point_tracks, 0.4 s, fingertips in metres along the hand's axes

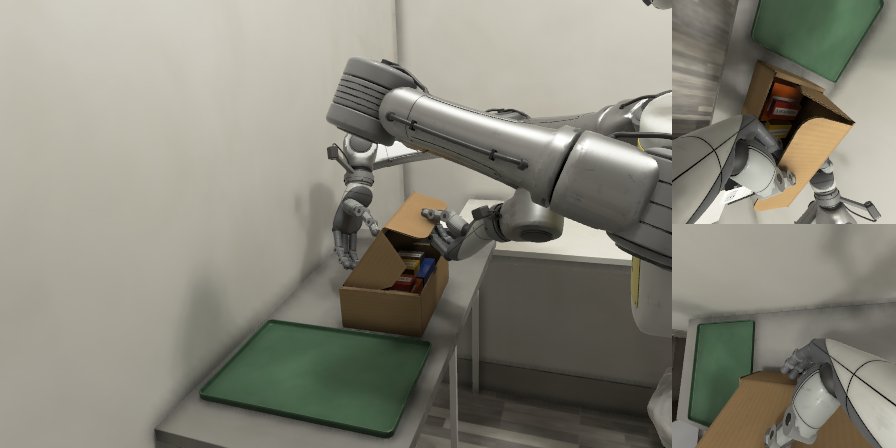R 49 47 1151, 30 67 -68, -47 73 50, 79, tips 11 3 134, 25 98 136, 6 99 135, -11 98 132. L 171 -8 1080, -57 -45 68, 16 -88 -44, 0, tips 17 -40 134, 25 -54 135, 6 -54 135, -11 -54 130. Base. Camera 565, -9 -94 -34
0: (341.1, 207.7, 1.233)
1: (371.7, 228.4, 1.127)
2: (347.4, 263.1, 1.176)
3 thumb: (0.011, 0.003, 0.134)
4 index: (0.025, 0.098, 0.136)
5 middle: (0.006, 0.099, 0.135)
6 ring: (-0.011, 0.098, 0.132)
10: (472.2, 249.2, 0.998)
11: (426.6, 214.1, 1.076)
12: (424.1, 223.5, 1.084)
13 thumb: (0.017, -0.040, 0.134)
14 index: (0.025, -0.054, 0.135)
15 middle: (0.006, -0.054, 0.135)
16 ring: (-0.011, -0.054, 0.130)
base: (0.000, 0.000, 0.000)

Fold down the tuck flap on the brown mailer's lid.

0: (341.5, 208.3, 1.232)
1: (372.4, 229.1, 1.126)
2: (348.8, 263.2, 1.174)
3 thumb: (0.011, 0.008, 0.134)
4 index: (0.025, 0.095, 0.136)
5 middle: (0.006, 0.097, 0.135)
6 ring: (-0.012, 0.097, 0.132)
10: (460.5, 262.4, 1.017)
11: (418.4, 222.3, 1.089)
12: (415.0, 231.1, 1.099)
13 thumb: (0.016, -0.068, 0.122)
14 index: (0.023, -0.046, 0.132)
15 middle: (0.006, -0.049, 0.133)
16 ring: (-0.011, -0.048, 0.127)
